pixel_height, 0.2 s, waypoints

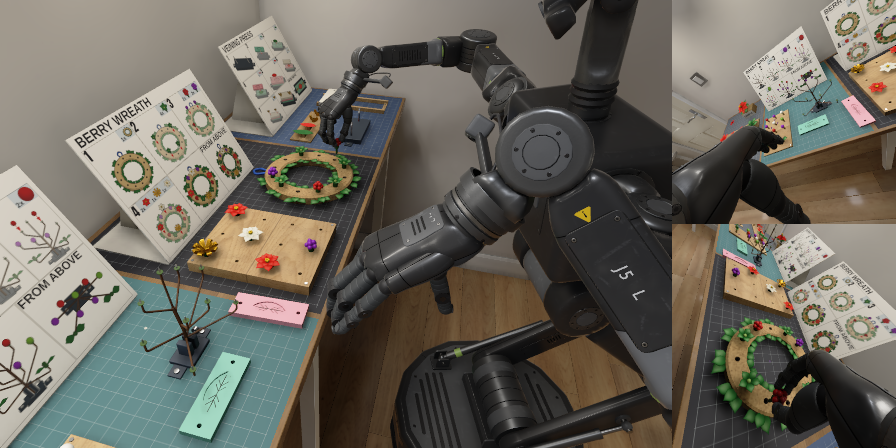R 11 547 1099, 0 100 0, -79 0 -61, 15, tips 14 30 124, 24 60 125, 6 61 125, -10 42 56, -22 41 51. L 68 362 329, 0 100 0, 100 0 4, 96, tips 15 12 123, 21 -106 124, 4 -106 125, -13 -107 122, -28 -104 102. Base. Camera 633, 1 61 80, 100 -2 0

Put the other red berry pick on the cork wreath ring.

R334140083500500500485t501507498i498496499m500497498r500500500l500500500 L391305272500500500500 B500500500
